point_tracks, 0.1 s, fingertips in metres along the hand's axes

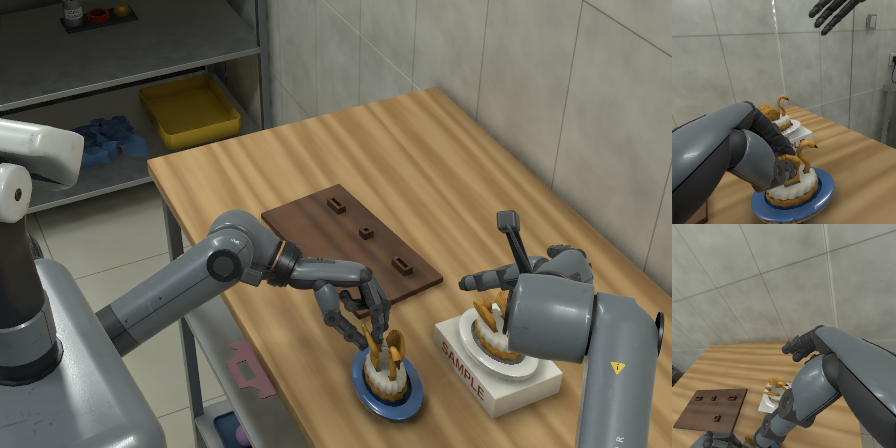R 200 54 1095, -41 3 91, 90 -18 40, 96, tips 17 -13 122, 29 106 124, 6 107 125, -18 107 121. L 45 149 1321, 44 89 12, -89 45 -1, 4, tips 17 -35 123, 24 -55 125, 6 -55 125, -13 -41 60. Base. Camera 1029, 0 -79 -62
0: (583.7, 273.5, 0.985)
1: (471.2, 282.1, 1.072)
2: (557.2, 261.6, 1.118)
3 thumb: (0.017, -0.013, 0.122)
4 index: (0.029, 0.106, 0.124)
5 middle: (0.006, 0.107, 0.125)
6 ring: (-0.018, 0.107, 0.121)
10: (328.8, 254.9, 1.306)
11: (360.5, 338.0, 1.321)
12: (376.3, 330.1, 1.321)
13 thumb: (0.017, -0.035, 0.123)
14 index: (0.024, -0.055, 0.125)
15 middle: (0.006, -0.055, 0.125)
16 ring: (-0.013, -0.041, 0.060)
base: (0.000, 0.000, 0.000)

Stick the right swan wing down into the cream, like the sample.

0: (583.5, 273.4, 0.985)
1: (471.0, 282.0, 1.072)
2: (557.0, 261.5, 1.118)
10: (325.7, 257.3, 1.311)
11: (361.5, 338.6, 1.324)
12: (374.5, 331.5, 1.324)
13 thumb: (0.018, -0.040, 0.122)
14 index: (0.024, -0.052, 0.124)
15 middle: (0.006, -0.052, 0.123)
16 ring: (-0.013, -0.041, 0.059)
base: (0.000, 0.000, -0.001)
